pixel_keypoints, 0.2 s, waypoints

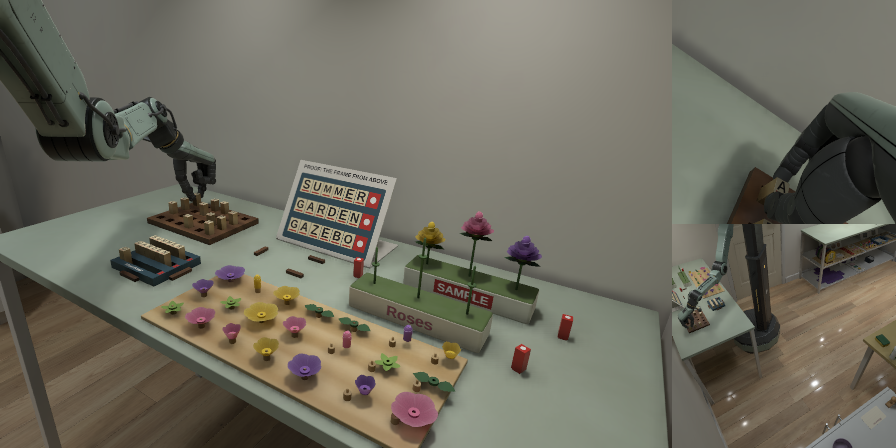R -388 -85 1230, -1 92 39, 59 -31 75, 1, tips 19 41 148, 21 70 150, 8 52 84, -13 48 74. Camera 445, 3 -93 -38

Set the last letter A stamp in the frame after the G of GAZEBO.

R355385497358449500363447495t502514495i502486495m500500496r500501497
